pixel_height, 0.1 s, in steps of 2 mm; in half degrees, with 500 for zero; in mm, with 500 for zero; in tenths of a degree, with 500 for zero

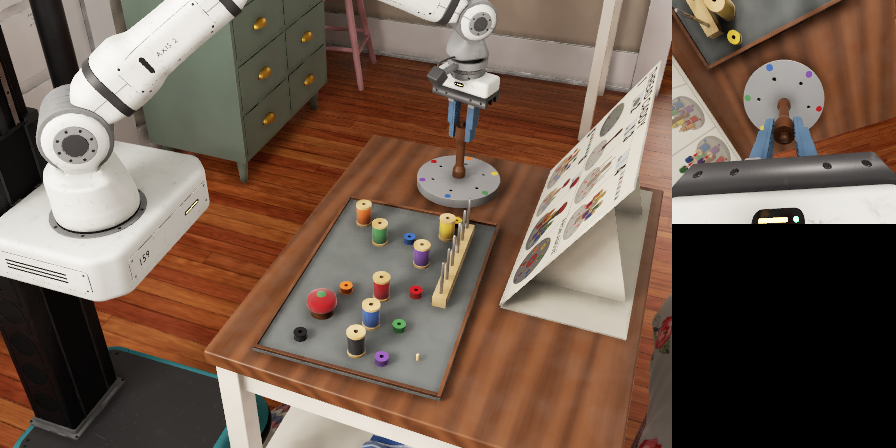R 215 695 1211, 0 100 0, -77 0 64, 23. Base. Camera 1595, -2 60 80, 100 3 0

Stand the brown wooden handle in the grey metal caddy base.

R461131449500533500515
